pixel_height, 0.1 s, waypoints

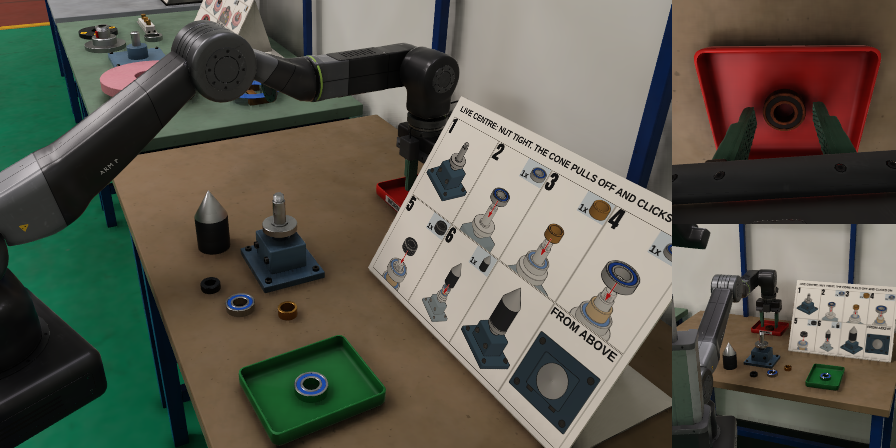R 161 569 1071, 0 100 0, 50 0 -87, 54. Base. Camera 595, 0 51 86, 100 0 0

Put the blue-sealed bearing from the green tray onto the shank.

R415180047500500500504 B501500499
